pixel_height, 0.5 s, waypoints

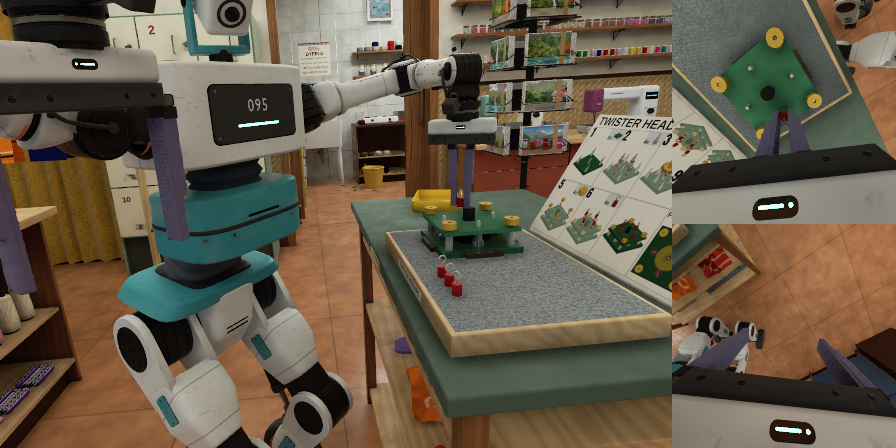R -208 115 361, 0 100 0, -57 0 -82, 128. L 251 218 890, 0 100 0, -92 0 38, 14. Base. Camera 333, -2 28 96, 100 6 0

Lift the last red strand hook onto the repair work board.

R108247219 L451195140500499501486 B500500500
